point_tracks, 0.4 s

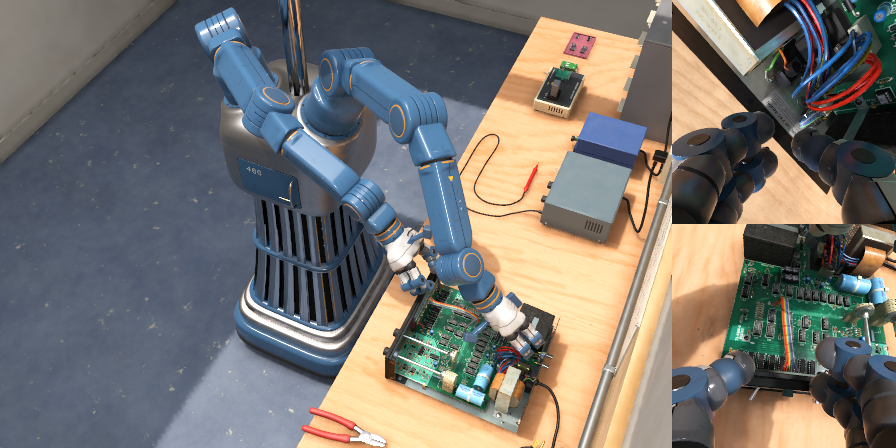R 196 110 1615, 64 73 24, -43 60 -68, 40, tips 0 -32 116, 15 30 117, -15 30 117. L 381 237 1513, 65 71 28, -19 -20 96, 10, tips 0 17 116, 15 -16 117, -15 -16 117. Camera 1447, -5 -64 -77
0: (391.6, 233.7, 1.587)
1: (431.1, 265.4, 1.635)
2: (421.5, 283.3, 1.595)
3: (0.000, -0.032, 0.116)
4: (0.015, 0.030, 0.117)
5: (-0.015, 0.030, 0.117)
10: (488.9, 300.3, 1.480)
11: (521.2, 338.1, 1.528)
12: (527.7, 343.3, 1.499)
13: (0.000, 0.017, 0.116)
14: (0.015, -0.016, 0.117)
15: (-0.015, -0.016, 0.117)

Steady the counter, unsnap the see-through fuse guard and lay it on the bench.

0: (391.5, 234.8, 1.589)
1: (431.0, 266.5, 1.638)
2: (421.4, 284.4, 1.597)
10: (490.2, 302.3, 1.479)
11: (522.4, 339.8, 1.527)
12: (529.2, 345.1, 1.498)
13: (0.000, 0.018, 0.116)
